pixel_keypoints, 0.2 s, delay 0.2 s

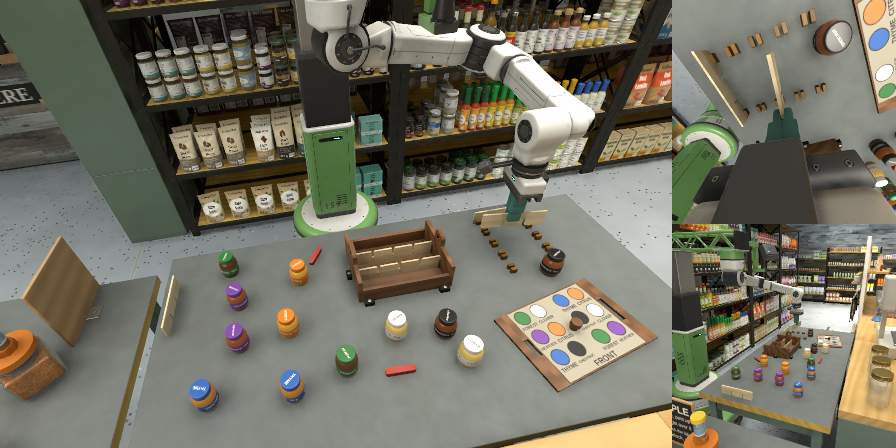R 423 -22 859, 7 75 66, 2 66 -75, 3. Base. Camera 689, -7 -75 -66

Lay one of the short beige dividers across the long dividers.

R670412471657474470657480477 B500500500
